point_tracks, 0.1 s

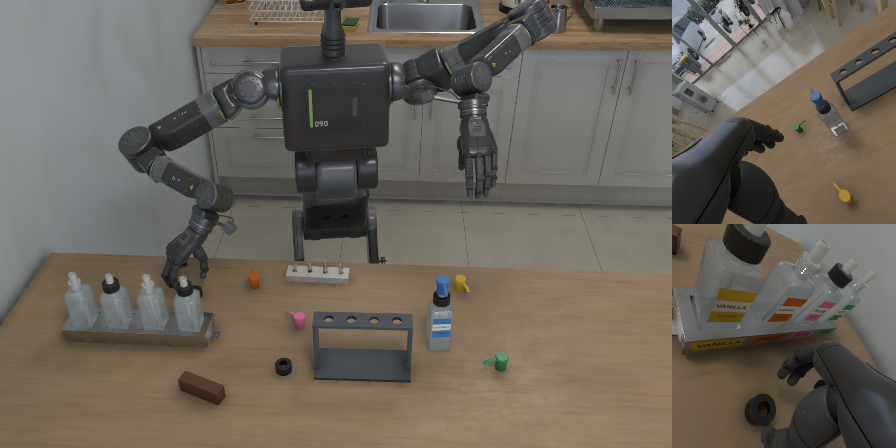R -363 139 1716, 2 82 57, -80 35 -48, 56, tips 15 11 124, 24 82 125, 6 82 125, -10 40 66, -21 39 59. L 299 -103 1573, 2 82 57, -7 -57 82, 96, tips 15 12 123, 21 -106 124, 4 -106 125, -13 -107 122, -28 -104 102. Base. Camera 2014, -2 -82 -57
0: (181.7, 240.0, 1.647)
1: (202.5, 273.0, 1.734)
2: (174.8, 285.0, 1.698)
3: (0.015, 0.011, 0.124)
4: (0.024, 0.082, 0.125)
5: (0.006, 0.082, 0.125)
6: (-0.010, 0.040, 0.066)
7: (-0.021, 0.039, 0.059)
10: (471.1, 130.6, 1.504)
11: (460.7, 164.9, 1.621)
12: (472.0, 191.4, 1.526)
13: (0.015, 0.012, 0.123)
14: (0.021, -0.106, 0.124)
15: (0.004, -0.106, 0.125)
16: (-0.013, -0.107, 0.122)
17: (-0.028, -0.104, 0.102)
base: (0.000, 0.000, 0.000)

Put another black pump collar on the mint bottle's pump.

0: (182.0, 240.3, 1.647)
1: (201.7, 273.7, 1.733)
2: (176.2, 284.7, 1.700)
3: (0.015, 0.016, 0.124)
4: (0.024, 0.077, 0.125)
5: (0.006, 0.077, 0.125)
6: (-0.010, 0.040, 0.065)
10: (471.0, 130.6, 1.504)
11: (460.7, 164.9, 1.621)
12: (472.0, 191.4, 1.526)
